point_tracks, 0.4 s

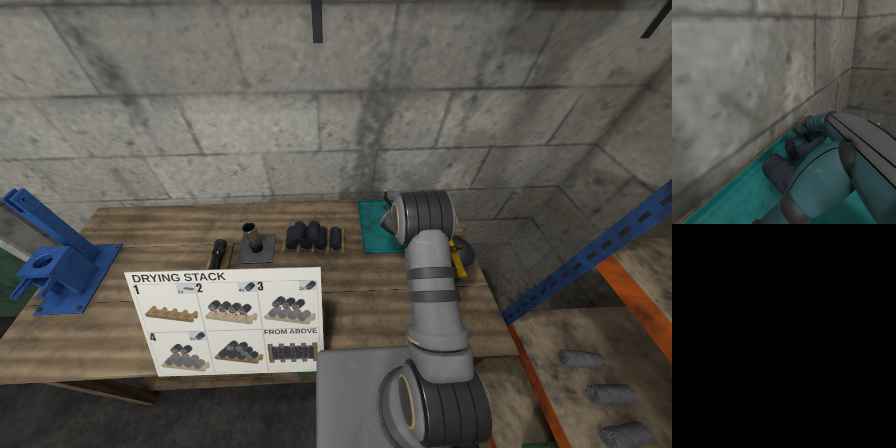R 221 -73 935, -21 -15 96, 95 -27 17, 81, tips 13 -16 100, 18 94 101, 4 94 103. Base. Head -3 50. Camera 761, 0 -64 -77
0: (413.9, 205.6, 0.820)
1: (384.0, 206.2, 0.927)
2: (409.6, 199.0, 0.944)
3: (0.013, -0.016, 0.100)
4: (0.018, 0.094, 0.101)
5: (0.004, 0.094, 0.103)
base: (0.000, 0.000, 0.000)
head: (-0.051, 0.872)

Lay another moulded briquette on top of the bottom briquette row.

0: (431.1, 203.1, 0.851)
1: (407.0, 198.2, 0.970)
2: (434.5, 198.4, 0.966)
head: (-0.050, 0.871)
